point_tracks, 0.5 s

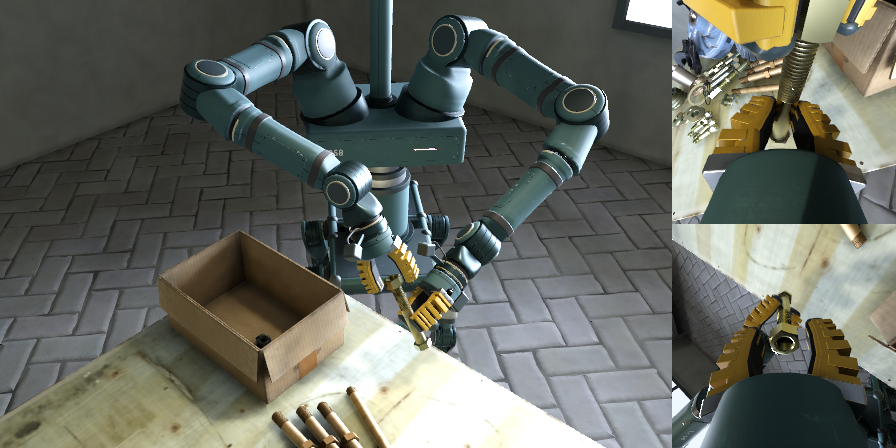R 103 103 1147, 42 87 24, -87 32 38, 46. L 142 176 1169, -66 70 -27, -41 -5 91, 16. Camera 933, -3 -82 -57
0: (364.5, 221.7, 1.118)
1: (408.7, 274.5, 1.134)
2: (375.7, 284.9, 1.159)
10: (452.3, 271.7, 1.201)
11: (407.2, 316.9, 1.186)
12: (417.5, 320.5, 1.153)

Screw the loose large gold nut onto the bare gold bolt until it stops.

0: (364.4, 221.6, 1.119)
1: (402.7, 276.4, 1.138)
2: (381.3, 282.7, 1.156)
10: (452.4, 271.3, 1.201)
11: (408.6, 316.8, 1.181)
12: (416.3, 319.5, 1.157)
